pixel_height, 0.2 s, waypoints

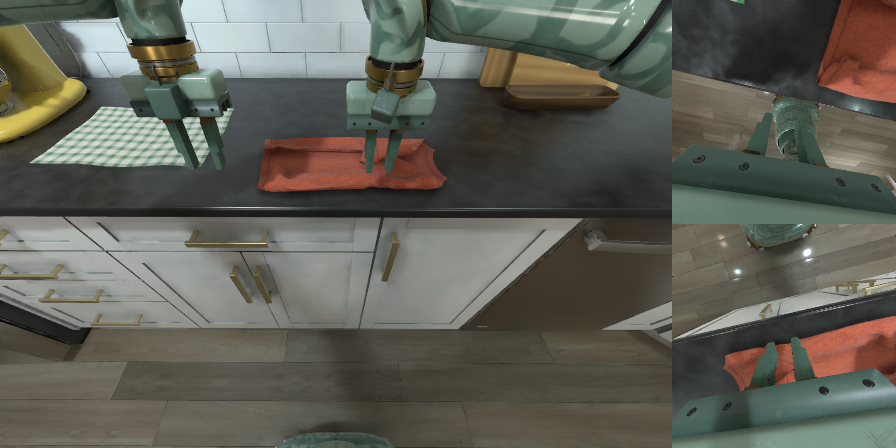R 71 258 345, 0 100 0, -100 0 0, 21. L -204 240 331, 0 99 -14, 100 0 0, 33. Base. Head 0 50. Camera 508, 0 77 64, 100 0 0

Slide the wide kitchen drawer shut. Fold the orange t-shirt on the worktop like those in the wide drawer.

R378163250 L205159267 B515497501
